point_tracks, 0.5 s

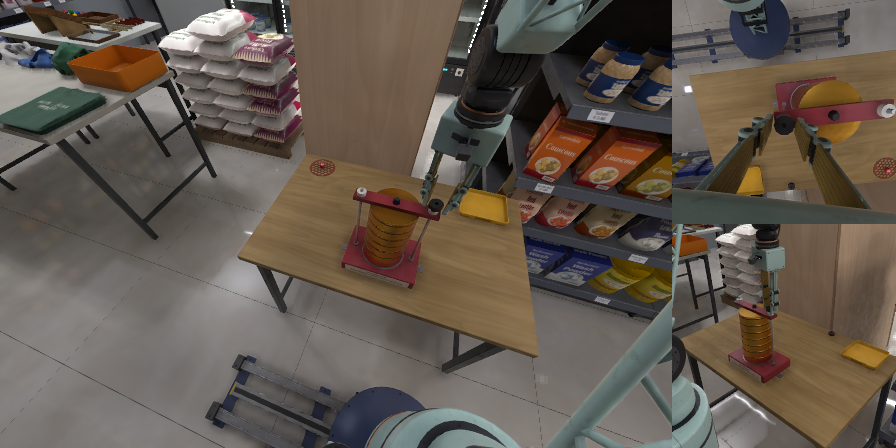R 275 -62 676, 0 62 79, -83 -44 35, 45. Base. Camera 854, 0 -62 -79
0: (453.8, 164.0, 0.581)
1: (449.2, 204.8, 0.664)
2: (425.6, 194.9, 0.687)
base: (0.000, 0.000, 0.000)

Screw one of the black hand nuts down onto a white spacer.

0: (453.8, 164.1, 0.581)
1: (447.7, 203.3, 0.668)
2: (427.1, 196.5, 0.683)
